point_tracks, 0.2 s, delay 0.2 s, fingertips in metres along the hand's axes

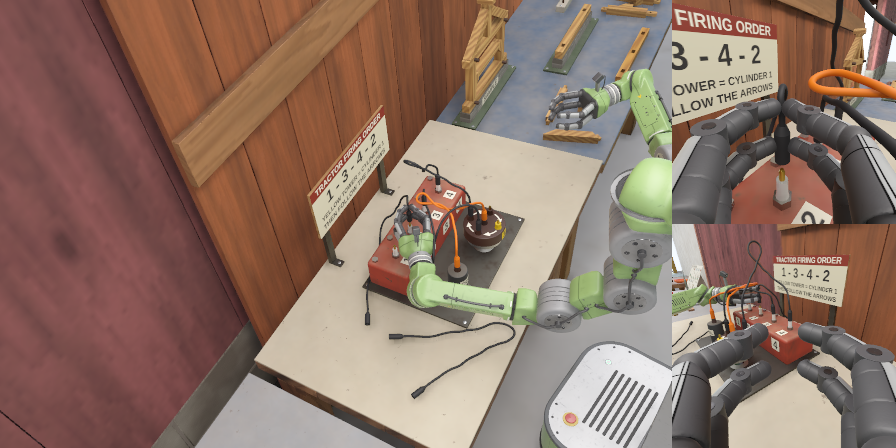R 626 -305 1769, -93 37 -6, -31 -67 68, 23, tips 19 -20 147, 18 20 146, -18 19 147, -18 -20 147. L 199 -29 1688, -8 -77 64, 99 -14 -4, 0, tips 18 6 147, 18 -10 147, -18 -13 146, -18 11 146. Base. Camera 1423, -16 -67 -73
0: (594.5, 99.9, 1.776)
1: (560.4, 119.3, 1.755)
2: (552.0, 110.8, 1.784)
3 thumb: (0.019, -0.020, 0.147)
4 index: (0.018, 0.020, 0.146)
5 middle: (-0.018, 0.019, 0.147)
6 ring: (-0.018, -0.020, 0.147)
10: (416.3, 247.5, 1.612)
11: (412.6, 211.8, 1.688)
12: (405.2, 212.8, 1.689)
13 thumb: (0.018, 0.006, 0.147)
14 index: (0.018, -0.010, 0.147)
15 middle: (-0.018, -0.013, 0.146)
16 ring: (-0.018, 0.011, 0.146)
base: (0.000, 0.000, 0.000)

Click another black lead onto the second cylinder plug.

0: (594.6, 99.8, 1.776)
1: (560.5, 119.3, 1.755)
2: (552.1, 110.8, 1.784)
3 thumb: (0.018, -0.020, 0.147)
5 middle: (-0.018, 0.020, 0.147)
10: (416.3, 247.6, 1.612)
11: (412.6, 211.8, 1.688)
12: (405.2, 212.8, 1.689)
13 thumb: (0.019, -0.024, 0.127)
14 index: (0.018, 0.031, 0.118)
15 middle: (-0.018, 0.025, 0.121)
16 ring: (-0.018, -0.026, 0.121)
